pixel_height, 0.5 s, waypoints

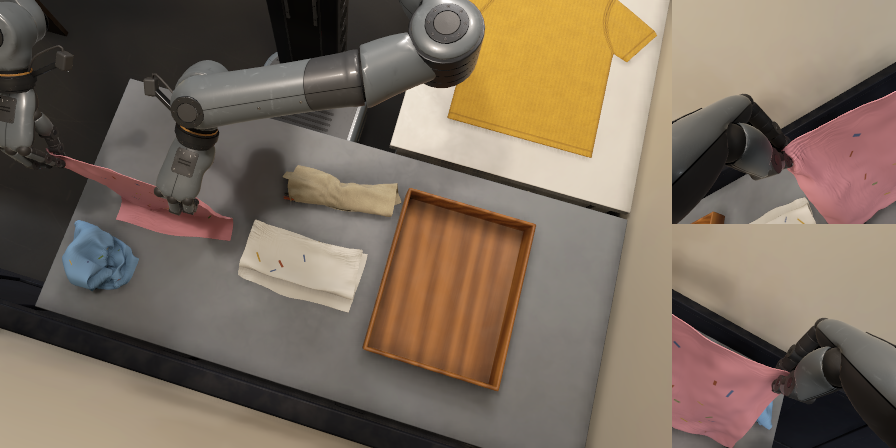R -496 838 292, 12 97 -22, -30 -17 -94, 0, tips 17 39 124, 24 52 125, 6 47 125, -13 47 121. L -276 842 225, -20 97 -12, 28 18 94, 0, tips 13 -42 123, 24 -48 124, 6 -51 125, -13 -48 121. Base. Camera 1165, 0 98 20, 100 0 0

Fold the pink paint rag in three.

R075148286500500500500t504529487i498482492m500492496r500500500 L191182283499500498500t506476489i499516493m500508496r500500500 B500500500
